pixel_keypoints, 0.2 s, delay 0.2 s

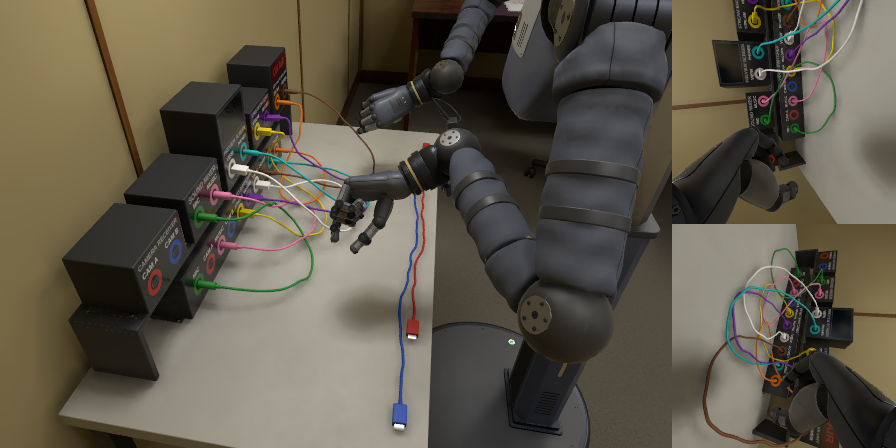R 75 -236 1183, -53 17 83, -72 43 -55, 14, tips 14 26 125, 15 67 126, 7 43 74, -10 40 66, -21 39 60. L 16 26 789, -47 88 -9, 79 38 -48, 13, tips 15 -27 125, 16 -67 125, 6 -44 74, -10 -40 66, -22 -39 60. Base. Camera 673, 0 -79 -61

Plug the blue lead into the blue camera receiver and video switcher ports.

R566342480548362489539365497t500500500i500500500m500500500r500500500l500500500 L554481455543594444520584439t500501500i500500500m500500500r500500500l501500500 B500500500
